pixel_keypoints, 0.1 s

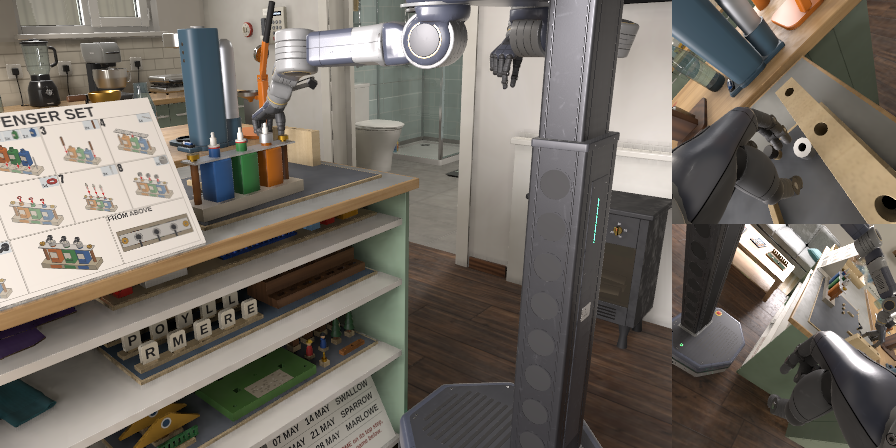R 511 -415 1675, 3 95 31, -67 25 -70, 18, tips 15 24 124, 15 70 126, 7 43 74, -10 40 66, -21 39 59. L -180 -234 1656, 4 95 31, 62 22 -76, 44, tips 15 -17 125, 24 -76 125, 6 -76 126, -10 -41 66, -22 -39 60. Base. Camera 1247, -3 -95 -32

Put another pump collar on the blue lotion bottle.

R673226500673289498669290502t500500500i500500500m500500500r500500500l500500500 L436323516446386515431383516t500500500i500500500r500500500l500501499 B500500500
